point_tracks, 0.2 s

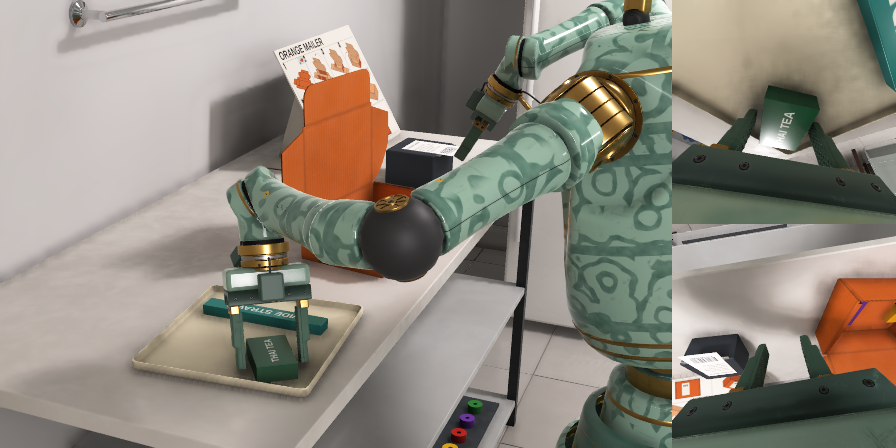R 245 -142 1865, -47 77 43, -30 32 -90, 45. L -85 177 1304, 7 100 2, 97 -8 23, 73. Base. Camera 632, 1 -94 -34
0: (497.4, 96.9, 1.814)
1: (466.4, 144.7, 1.894)
2: (460.3, 153.1, 1.836)
10: (264.3, 265.7, 1.302)
11: (305.1, 351.4, 1.315)
12: (236.6, 359.0, 1.293)
base: (0.000, 0.000, 0.000)

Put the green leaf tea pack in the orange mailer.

0: (497.3, 96.9, 1.814)
1: (466.4, 144.7, 1.894)
2: (460.3, 153.1, 1.836)
10: (263.8, 265.5, 1.302)
11: (302.9, 351.4, 1.314)
12: (238.0, 358.6, 1.293)
